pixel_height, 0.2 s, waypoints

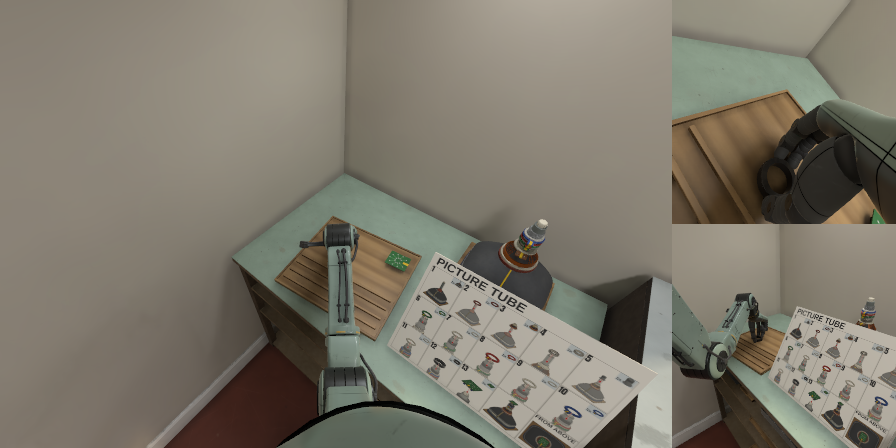R 8 791 613, 0 100 0, 15 0 99, 45, tips 19 22 149, 31 86 150, 8 86 150, -13 48 72. Base. Camera 819, 0 72 69, 100 0 0

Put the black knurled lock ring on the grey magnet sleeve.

R340249053500499500485t501517497i499491498m500494499r500501497 B500500500
